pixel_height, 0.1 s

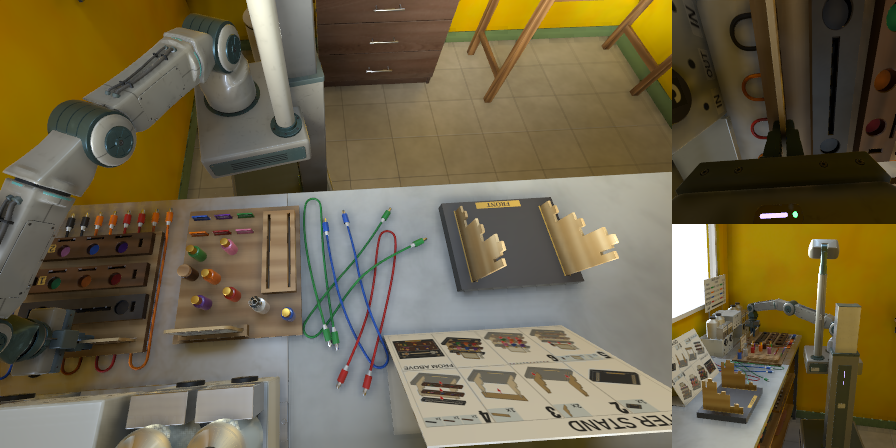R -531 691 21, -1 100 0, -7 0 100, 6. Base. Camera 740, 1 92 40, 100 -1 0

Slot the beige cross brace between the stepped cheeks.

R073339075500503500494 B500500500
